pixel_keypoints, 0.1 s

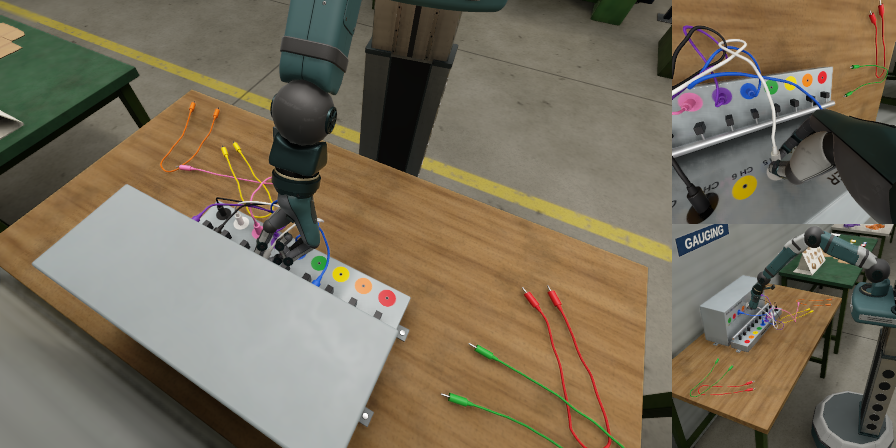R -112 52 517, -73 61 31, 68 59 42, 0, tips 16 36 124, 16 58 126, 7 45 63. Camera 1447, -1 -55 -83

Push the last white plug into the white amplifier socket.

R483475522425543505432551501t500502499i501498500m500500501
